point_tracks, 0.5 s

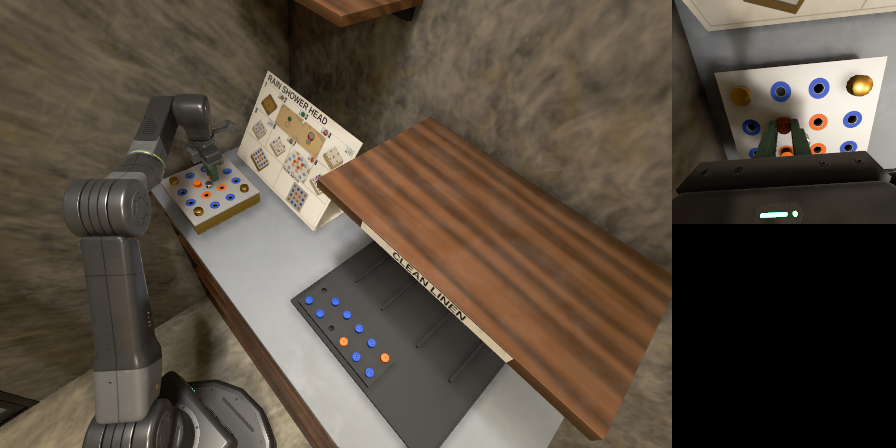R -377 -151 1000, -10 60 80, 66 63 -40, 19. Base. Camera 803, 10 -60 -79
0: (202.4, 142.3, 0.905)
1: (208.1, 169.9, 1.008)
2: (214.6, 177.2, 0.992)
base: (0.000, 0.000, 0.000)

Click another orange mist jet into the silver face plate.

0: (202.1, 141.5, 0.902)
1: (206.8, 168.4, 1.007)
2: (215.2, 177.7, 0.987)
